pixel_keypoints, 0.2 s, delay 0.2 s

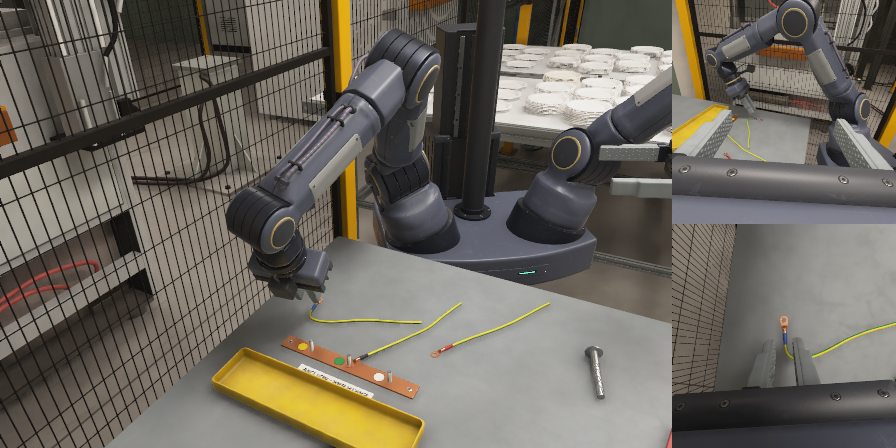R -47 112 817, 21 53 82, 94 14 -33, 18. L 383 -76 691, -94 -5 33, 31 -47 83, 110. Camera 543, -5 -87 -49

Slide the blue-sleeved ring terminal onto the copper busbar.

R458566544467610538487616539 L869418500769391500783445500
